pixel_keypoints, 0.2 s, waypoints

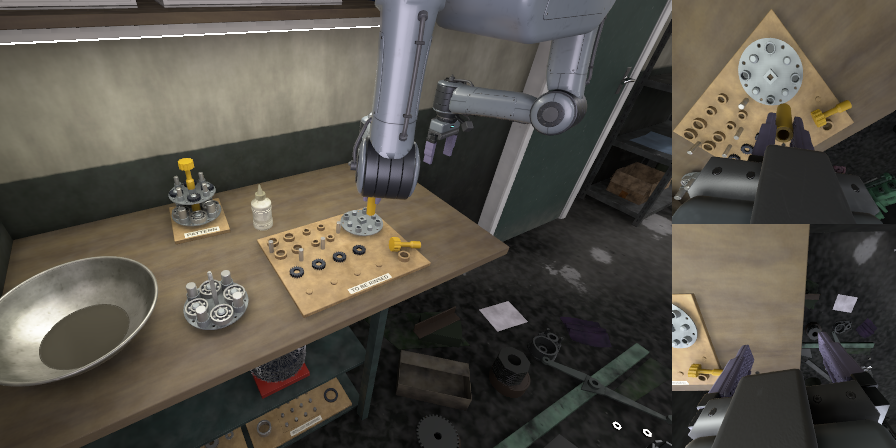R 339 -228 1198, -4 80 59, 77 -35 53, 94. L 105 -77 1034, -3 80 60, 92 26 -29, 24. Base. Camera 1519, 4 -80 -60

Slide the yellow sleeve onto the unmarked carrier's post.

R608344500590403500611390500 L524404465525463471518461463 B500500500
